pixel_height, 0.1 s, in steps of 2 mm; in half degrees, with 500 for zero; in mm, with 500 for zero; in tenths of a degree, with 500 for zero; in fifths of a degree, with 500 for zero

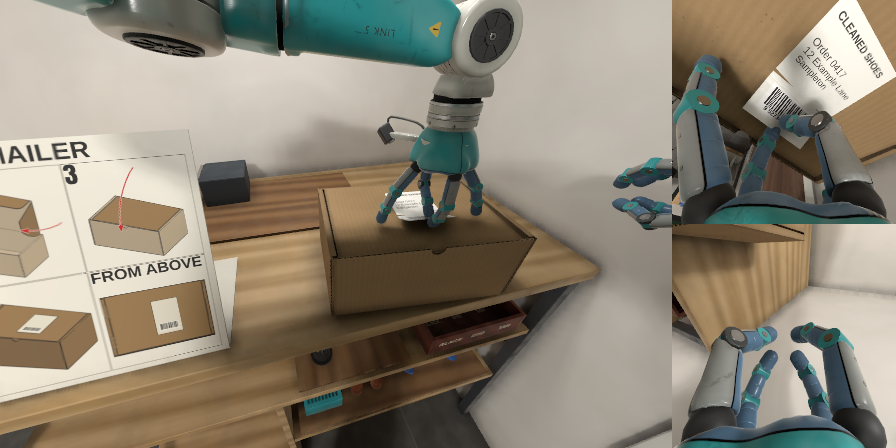R 389 155 284, -12 49 86, 65 -62 44, 23, tips 0 -18 123, 18 0 123, 0 18 123, -18 0 124. L 144 209 316, 1 100 -5, -13 5 99, 2, tips 0 3 119, 76 0 122, 0 -12 126, -75 0 122. Base. Head 24 36. Camera 1152, 0 59 81, 100 0 0

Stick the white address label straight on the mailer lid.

R635192498500500500499t500500500i500500500m500500500r500500500 L428219466497500499498t500496499i500500500m500520488r500500500 B500500500
